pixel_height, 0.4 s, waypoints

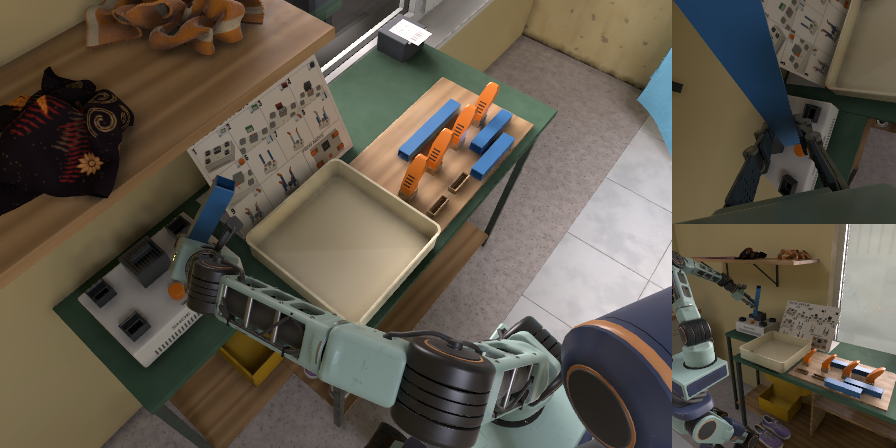R -270 840 494, -35 68 64, 87 49 -4, 35. Base. Camera 1095, 0 84 54, 100 0 0

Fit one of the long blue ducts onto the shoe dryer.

R141250268517455478489 B500500500
